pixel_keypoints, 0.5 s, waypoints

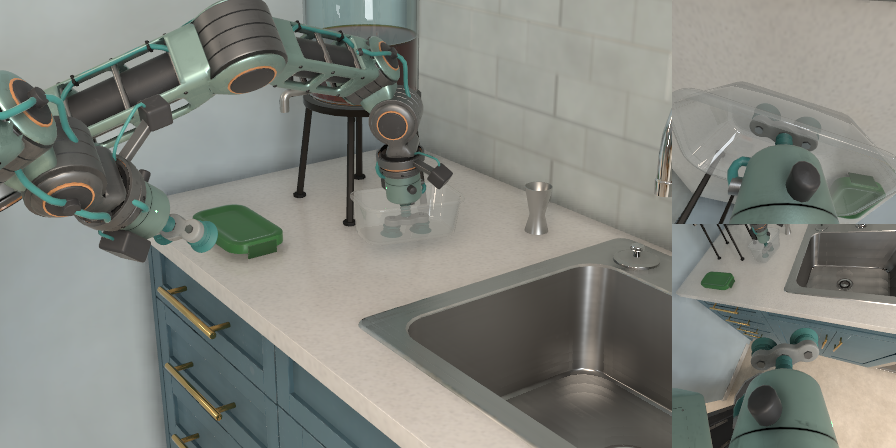R -151 9 1037, 44 30 84, 85 15 -50, 40. L 107 13 1543, 12 87 47, -92 28 -28, 0. Camera 639, -2 -93 -37

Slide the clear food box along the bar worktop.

R314538614357575602400589605 L512450445509565447516555454
